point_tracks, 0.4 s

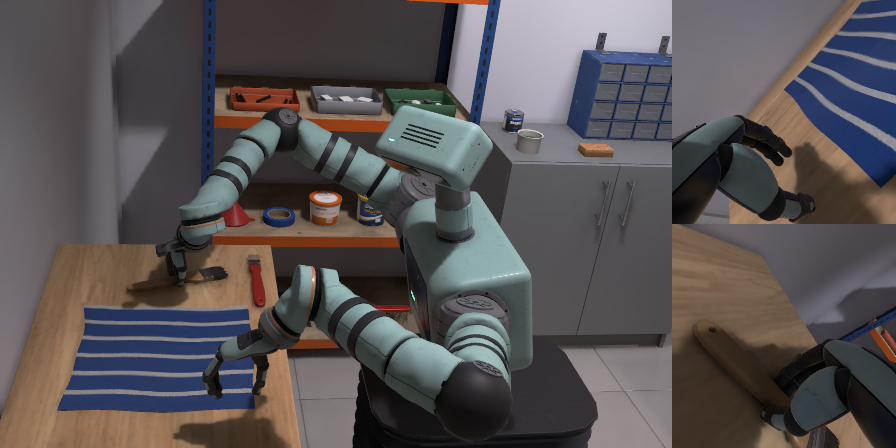R -314 107 1607, -9 89 45, -48 -43 77, 18, tips 13 25 104, 18 55 105, 3 55 105. L -148 246 1211, -11 89 44, 99 4 16, 43, tips 13 -11 105, 18 -67 106, 4 -67 105. Base. Camera 850, 8 -89 -45
0: (176.6, 223.0, 1.553)
1: (179.7, 281.5, 1.592)
2: (173.5, 272.4, 1.621)
3: (0.013, 0.025, 0.104)
4: (0.018, 0.055, 0.105)
5: (0.003, 0.055, 0.105)
10: (240.7, 320.1, 1.158)
11: (257.3, 387.4, 1.216)
12: (215.0, 387.1, 1.206)
13: (0.013, -0.011, 0.105)
14: (0.018, -0.067, 0.106)
15: (0.004, -0.067, 0.105)
base: (0.000, 0.000, 0.000)

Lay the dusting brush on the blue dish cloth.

0: (176.7, 210.4, 1.535)
1: (178.6, 268.1, 1.580)
2: (174.8, 262.6, 1.598)
3: (0.014, 0.033, 0.101)
4: (0.018, 0.048, 0.103)
5: (0.003, 0.051, 0.104)
10: (240.9, 320.0, 1.158)
11: (257.5, 387.4, 1.216)
12: (215.1, 387.0, 1.206)
14: (0.018, -0.067, 0.105)
